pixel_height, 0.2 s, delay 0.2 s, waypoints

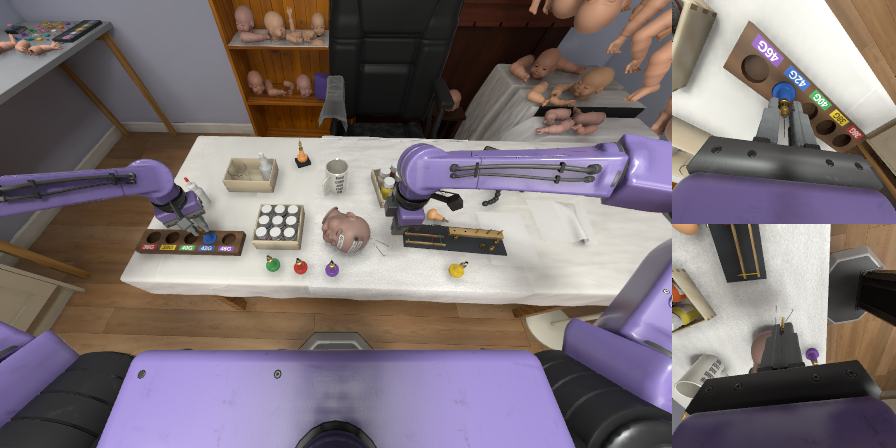R 157 492 292, 1 100 0, -1 0 -100, 4. L -398 562 335, -1 100 0, -87 -1 -49, 18. Base. Head 0 58. Camera 651, 0 85 53, 100 0 0

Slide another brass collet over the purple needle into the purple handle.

R331241183500500502496 L199227090500334500500 B500500500 E500499
